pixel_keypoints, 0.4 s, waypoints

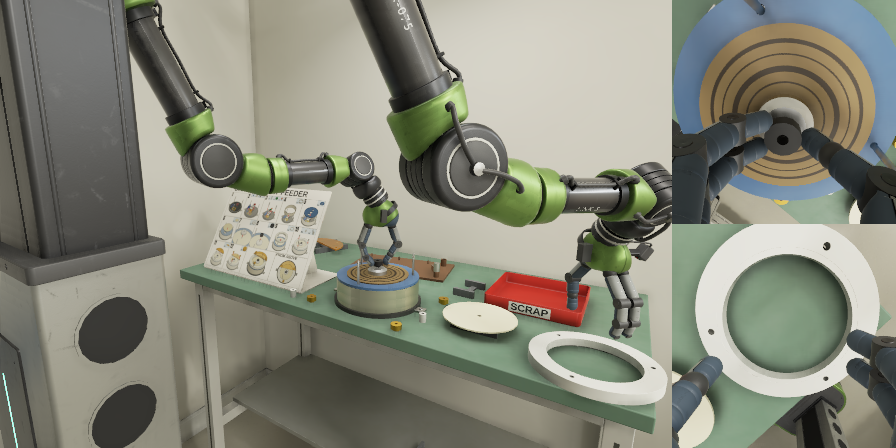R 460 161 712, 1 98 20, 16 20 -97, 93, tips 0 -56 145, 12 54 147, -12 55 146. L 107 89 1024, -4 98 19, 99 2 11, 22, tips 0 21 146, 12 -17 146, -12 -19 147. Base. Camera 409, -1 -98 -20

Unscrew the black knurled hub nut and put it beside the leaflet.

R765537500732615504784657497t500500500i500500500m500500500 L543482494550554478533547518t500506500i500492500m500494500 B500500500
